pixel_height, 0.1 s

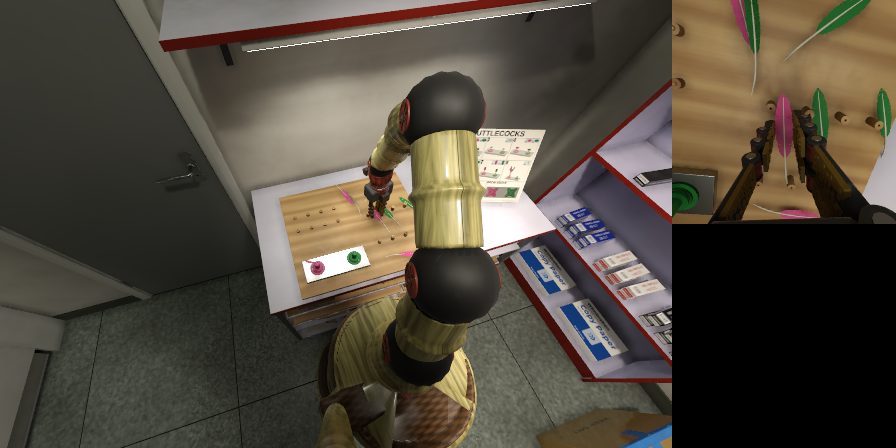R 159 841 570, 7 100 4, 87 -8 49, 22. Camera 902, 0 85 52, 100 0 0

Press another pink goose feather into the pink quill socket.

R375211062500500500494
